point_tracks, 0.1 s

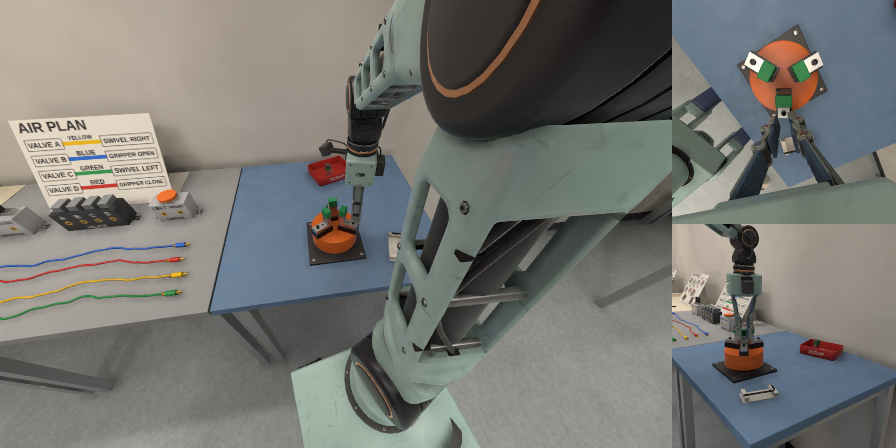R 54 -32 598, 0 67 74, 11 -73 67, 18. Base. Camera 1390, 0 -68 -74
0: (358.8, 173.3, 0.509)
1: (354.9, 216.0, 0.585)
2: (355.5, 206.1, 0.611)
base: (0.000, 0.000, 0.000)

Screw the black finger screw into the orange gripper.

0: (357.7, 175.9, 0.515)
1: (354.9, 217.4, 0.592)
2: (353.7, 208.5, 0.615)
